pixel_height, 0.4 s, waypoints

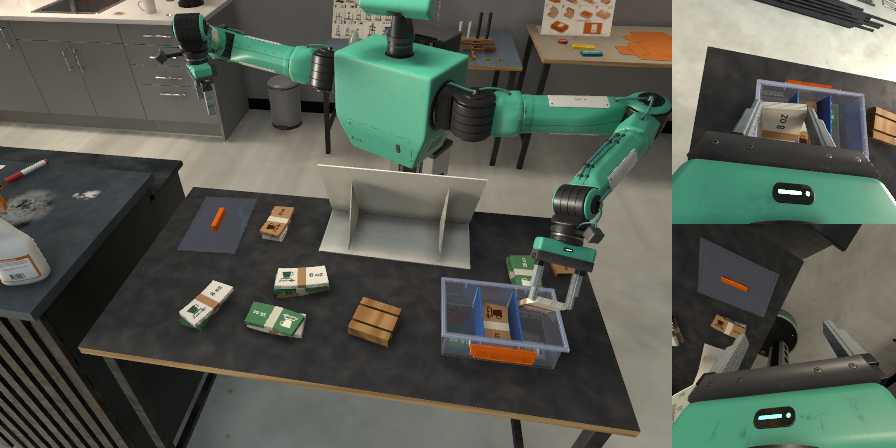R -393 569 1251, -1 100 1, -45 -1 89, 110. L 432 742 635, -26 75 -61, -96 -12 26, 63. Base. Camera 893, -2 64 77, 100 2 0

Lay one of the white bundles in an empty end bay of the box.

R205101325 L545311110500500500494 B500500500
